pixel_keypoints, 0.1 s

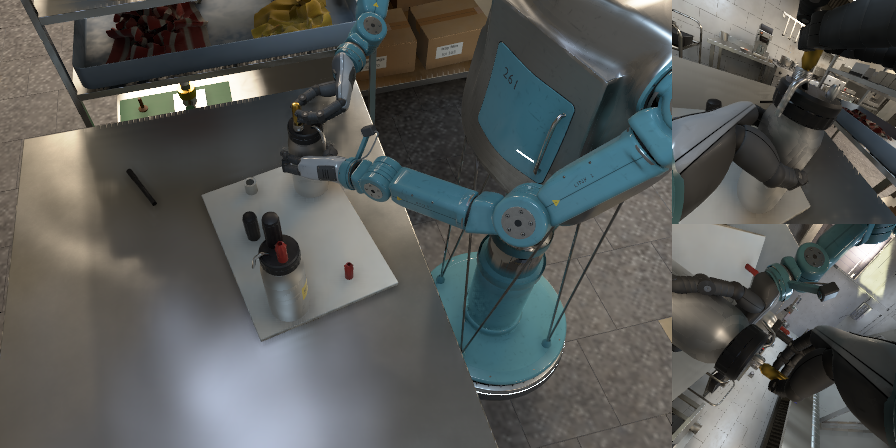R -70 -222 1161, -91 42 -7, 39 75 -53, 14, tips 15 30 124, 24 59 125, 6 59 125. L -61 -158 1290, -25 -44 87, 96 -25 15, 71, tips 16 -8 124, 21 -99 126, 5 -90 126. Base. Camera 1888, -3 -59 -81

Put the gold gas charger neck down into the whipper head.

R519294500460321501467340499t500500500i500501500m500501500 L483422502488386501455399503t500469495i500509502m500513498 B500500500
